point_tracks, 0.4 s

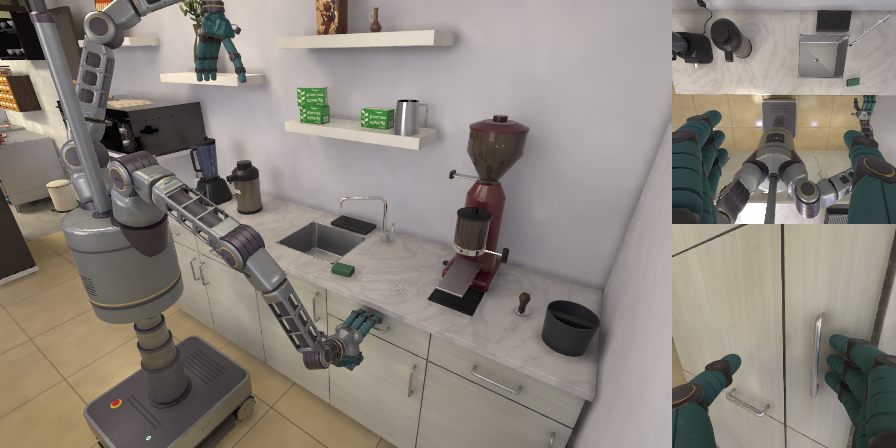R 119 472 1463, 52 10 85, 27 -96 -5, 149, tips 0 -90 232, 37 88 235, 0 88 234, -37 88 235. L -485 -638 1521, 1 90 44, 81 25 -53, 202, tips 0 120 232, 37 -117 234, 0 -117 234, -37 -117 234. Camera 1816, -2 -90 -44
0: (349.7, 342.6, 1.361)
1: (358.2, 356.4, 1.467)
2: (369.3, 317.7, 1.458)
3: (0.000, -0.090, 0.232)
4: (0.037, 0.088, 0.235)
5: (0.000, 0.088, 0.234)
6: (-0.037, 0.088, 0.235)
10: (217.9, 43.4, 1.468)
11: (239.6, 75.3, 1.463)
12: (206.3, 74.0, 1.579)
13: (0.000, 0.120, 0.232)
14: (0.037, -0.117, 0.234)
15: (0.000, -0.117, 0.234)
16: (-0.037, -0.117, 0.234)

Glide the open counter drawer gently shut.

0: (350.4, 341.9, 1.365)
1: (358.8, 355.7, 1.471)
2: (369.9, 317.0, 1.462)
4: (0.037, 0.088, 0.234)
6: (-0.037, 0.088, 0.234)
10: (218.0, 43.4, 1.468)
11: (239.7, 75.4, 1.463)
12: (206.4, 74.1, 1.580)
